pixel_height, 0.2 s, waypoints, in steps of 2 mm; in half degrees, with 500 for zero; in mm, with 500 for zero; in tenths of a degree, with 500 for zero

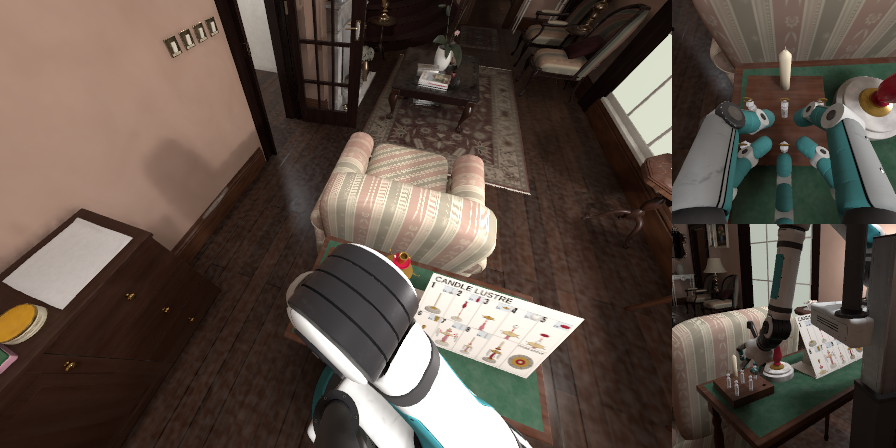R -3 792 293, 27 70 67, 33 58 -74, 40, tips 0 -30 147, 29 -10 147, 13 18 147, -18 25 146, -21 -7 146. Base. Camera 1705, 0 83 56, 100 0 0

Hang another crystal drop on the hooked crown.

R334277454500500500501t500500500i500500500m501500500r500499500l499500500 B500500500
